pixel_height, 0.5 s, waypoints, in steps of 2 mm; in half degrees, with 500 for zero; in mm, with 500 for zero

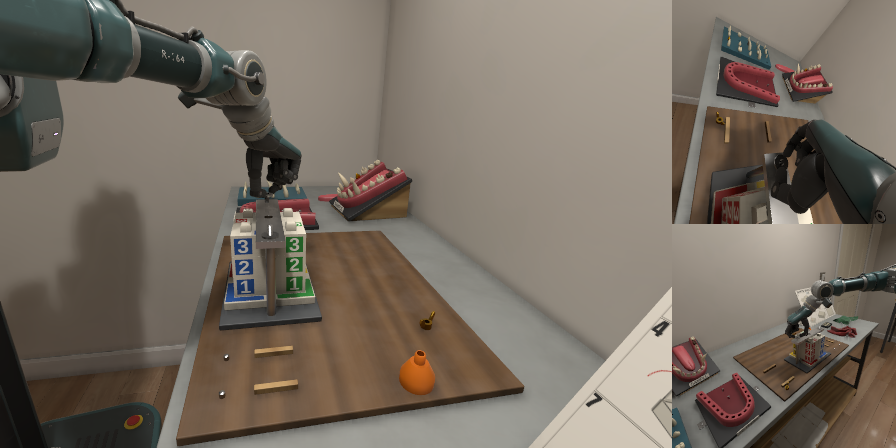R -116 173 614, 0 100 0, 39 0 92, 8, tips 17 30 107, 18 62 108, 6 44 63, -10 42 56, -22 42 51. Camera 1151, 2 34 94, 100 -5 0

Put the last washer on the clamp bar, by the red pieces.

R268201484500500500492t500505497i501492496m500500500r500500500l500500500
